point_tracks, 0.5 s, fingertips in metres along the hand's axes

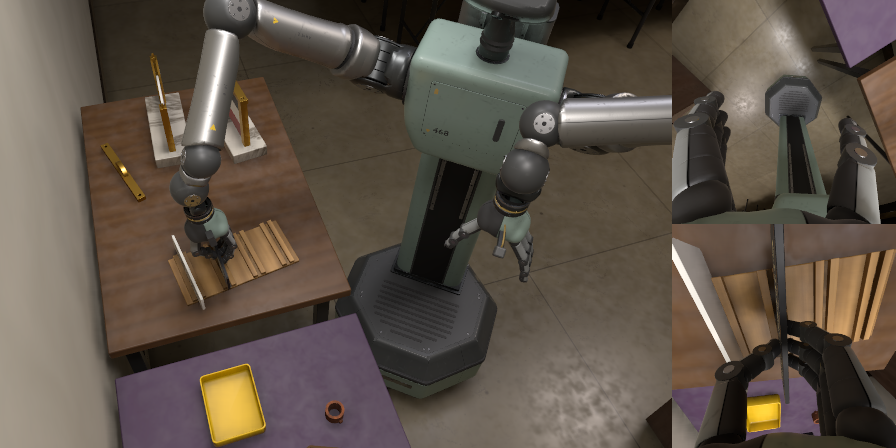R -272 65 1366, 8 59 81, 91 -38 19, 0, tips 0 -10 144, 23 8 146, 0 7 146, -23 6 146. L 295 58 1146, -5 62 78, -93 -31 19, 126, tips 0 76 145, 23 -74 147, 0 -74 147, -23 -74 147. Base. Camera 1195, 5 -62 -78
0: (203.2, 220.4, 1.270)
1: (212.6, 252.9, 1.365)
2: (220.8, 249.5, 1.368)
3 thumb: (0.000, -0.010, 0.144)
4 index: (0.023, 0.008, 0.146)
5 middle: (0.000, 0.007, 0.146)
6 ring: (-0.023, 0.006, 0.146)
10: (504.6, 213.7, 1.052)
11: (451.0, 241.2, 1.160)
12: (525.2, 265.4, 1.132)
13 thumb: (0.000, 0.076, 0.145)
14 index: (0.023, -0.074, 0.147)
15 middle: (0.000, -0.074, 0.147)
16 ring: (-0.023, -0.074, 0.147)
base: (0.000, 0.000, 0.000)

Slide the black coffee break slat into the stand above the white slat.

0: (195.2, 191.0, 1.267)
1: (205.1, 226.2, 1.361)
2: (213.7, 225.4, 1.360)
3 thumb: (0.000, 0.024, 0.120)
4 index: (0.023, -0.011, 0.136)
5 middle: (0.000, -0.012, 0.136)
6 ring: (-0.023, -0.015, 0.135)
10: (504.4, 213.4, 1.052)
11: (450.8, 240.9, 1.160)
12: (524.9, 265.2, 1.132)
